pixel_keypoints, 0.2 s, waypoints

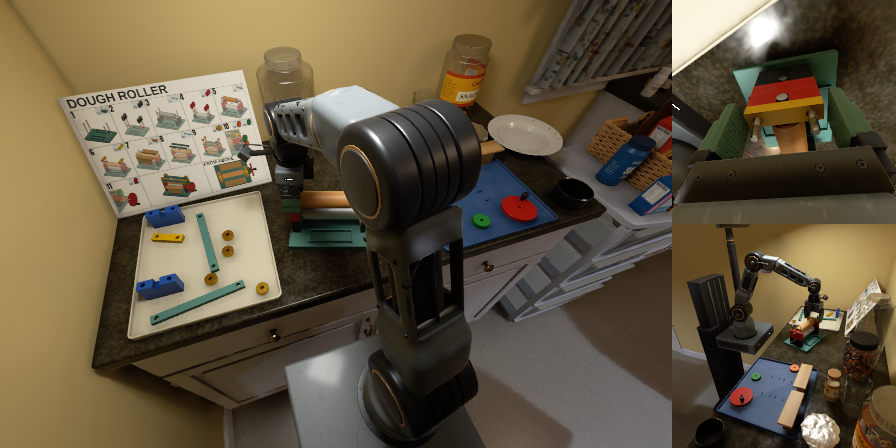R -98 -72 675, -4 63 78, 0 -78 63, 85. Base. Camera 602, 0 -63 -78

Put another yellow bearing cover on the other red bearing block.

R453387495455475496459427496 B500500500
